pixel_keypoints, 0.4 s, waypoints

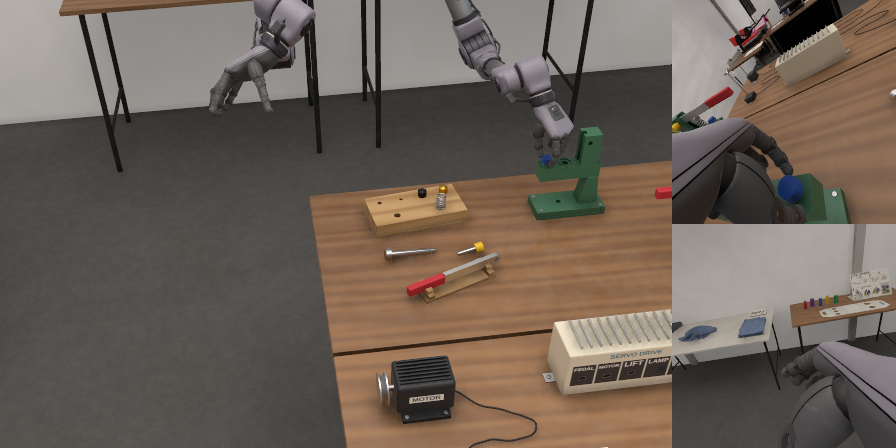R -197 -240 1658, -3 99 -11, -98 -1 21, 96, tips 15 -12 123, 26 105 124, 5 106 125, -16 106 122, -40 102 103. L 544 -172 2053, 4 78 62, -52 -52 68, 19, tips 16 -24 124, 23 -71 125, 5 -44 66, -12 -42 58, -28 -39 53. Base. Camera 1330, -4 -78 -62

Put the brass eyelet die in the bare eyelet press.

R407243500t500500500i500500500r500500500 L715333497703388498716400495t499502500i500498500m500501507r500502507l500502507 B500500500
